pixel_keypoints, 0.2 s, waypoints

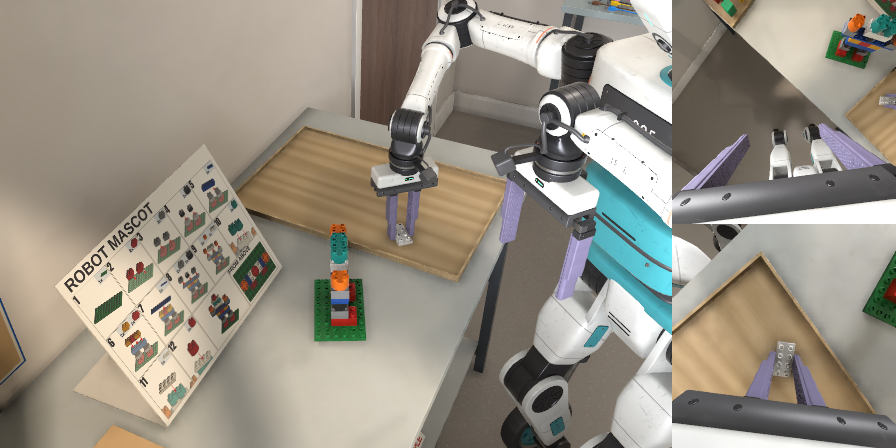R 139 14 1549, 0 78 62, -96 19 -23, 31. L 299 56 1085, 0 78 63, -42 -57 71, 128. Base. Camera 1001, 0 -78 -63

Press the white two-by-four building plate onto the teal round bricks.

R566438498568505496559508501 B500500500
